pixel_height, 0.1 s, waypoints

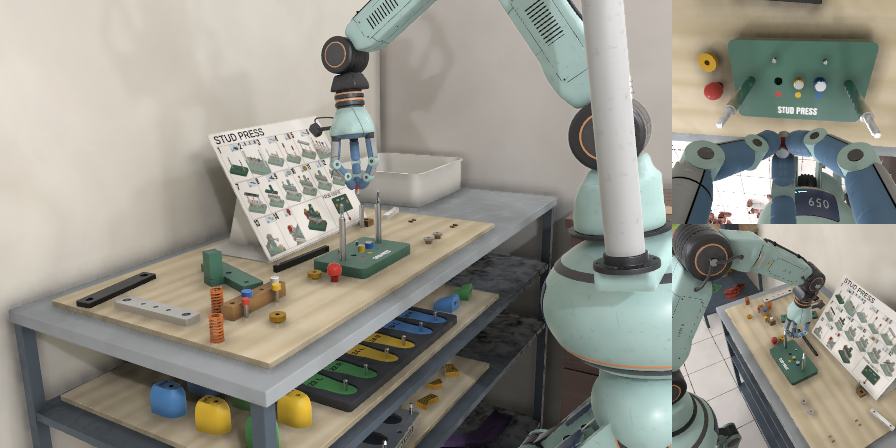R 36 262 1343, 7 98 -16, 89 1 46, 6, tips 0 -12 146, 9 5 146, -9 5 146. Base. Camera 441, -1 25 97, 100 3 0

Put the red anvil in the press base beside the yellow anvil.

R353216111498502497494t500511494i485492490m514491491 B500500500
